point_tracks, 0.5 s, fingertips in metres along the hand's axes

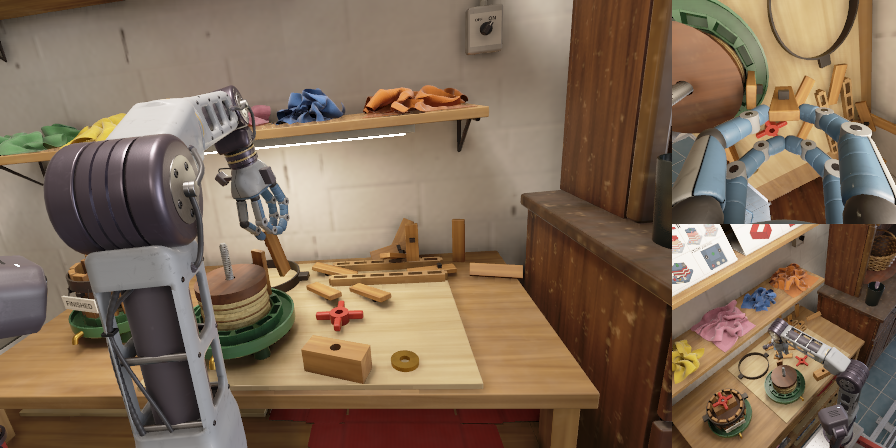R -132 9 821, 29 84 45, 42 -53 73, 26, tips 19 -20 146, 18 22 147, -18 6 142, -18 -5 142. Base. Camera 458, -11 -95 -31
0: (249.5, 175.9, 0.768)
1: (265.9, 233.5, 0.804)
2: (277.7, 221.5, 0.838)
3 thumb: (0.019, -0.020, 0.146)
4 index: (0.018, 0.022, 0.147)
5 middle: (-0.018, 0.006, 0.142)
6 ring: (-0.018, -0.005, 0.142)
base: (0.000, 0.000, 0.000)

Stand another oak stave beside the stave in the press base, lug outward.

0: (227.0, 181.1, 0.788)
1: (238.0, 235.3, 0.836)
2: (252.3, 231.3, 0.839)
3 thumb: (0.019, -0.002, 0.140)
4 index: (0.018, -0.004, 0.137)
5 middle: (-0.018, -0.005, 0.137)
6 ring: (-0.018, 0.005, 0.137)
